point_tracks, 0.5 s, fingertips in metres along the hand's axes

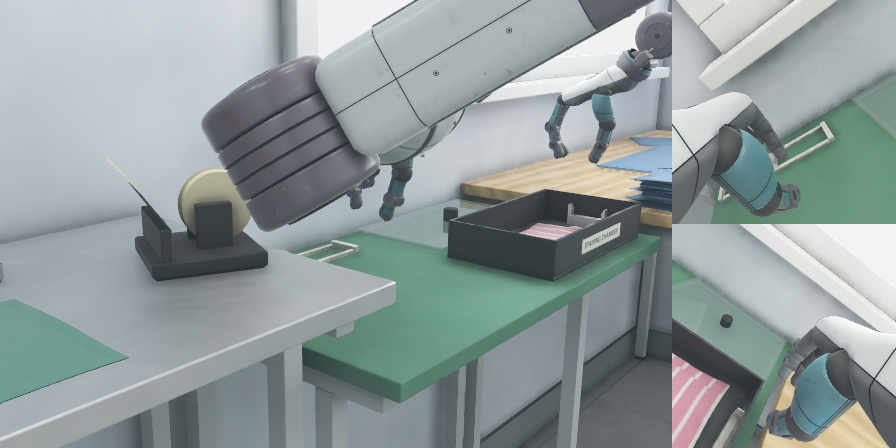R 461 -140 1449, -5 96 28, -79 -21 57, 45, tips 22 25 153, 30 91 155, 6 91 154. L 53 -33 1157, -10 94 33, 76 29 -58, 21, tips 21 -28 153, 23 -86 155, 9 -54 93. Base. Camera 375, 0 -97 -25
0: (585.7, 86.3, 1.415)
1: (593.5, 152.5, 1.430)
2: (560.2, 147.1, 1.467)
3 thumb: (0.022, 0.025, 0.153)
4 index: (0.030, 0.091, 0.155)
5 middle: (0.006, 0.091, 0.154)
10: (379.3, 123.8, 1.117)
11: (380.3, 204.9, 1.145)
12: (359.0, 197.5, 1.169)
13 thumb: (0.021, -0.028, 0.153)
14 index: (0.023, -0.086, 0.155)
15 middle: (0.009, -0.054, 0.093)
base: (0.000, 0.000, 0.000)

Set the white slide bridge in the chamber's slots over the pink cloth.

0: (587.2, 79.2, 1.439)
1: (590.8, 144.4, 1.460)
2: (559.9, 138.2, 1.493)
3 thumb: (0.022, 0.027, 0.153)
4 index: (0.030, 0.089, 0.155)
5 middle: (0.006, 0.089, 0.154)
10: (312.0, 140.0, 1.111)
11: (307.9, 219.2, 1.146)
12: (292.0, 211.6, 1.164)
13 thumb: (0.021, -0.036, 0.153)
14 index: (0.023, -0.081, 0.155)
15 middle: (0.009, -0.055, 0.093)
